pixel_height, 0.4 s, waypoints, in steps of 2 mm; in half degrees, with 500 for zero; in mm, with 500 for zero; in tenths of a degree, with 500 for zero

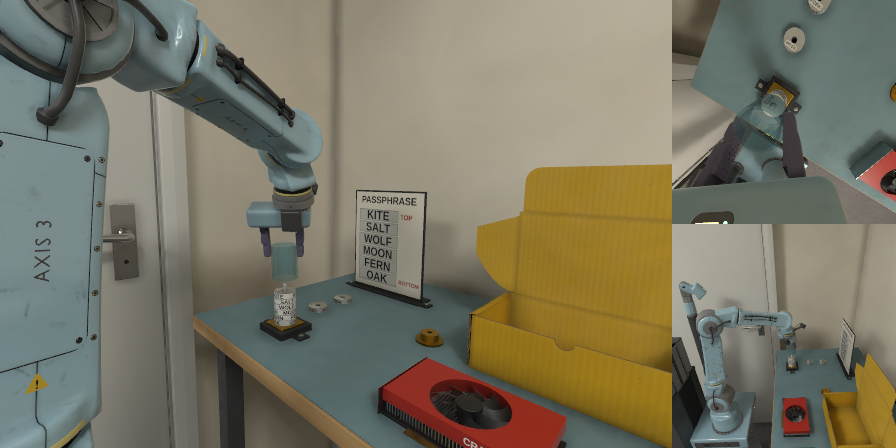R -70 120 596, 1 94 35, 100 -1 -1, 47. Base. Camera 1125, 0 12 99, 100 -1 0

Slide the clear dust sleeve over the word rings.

R296265486500500500494 B500500500
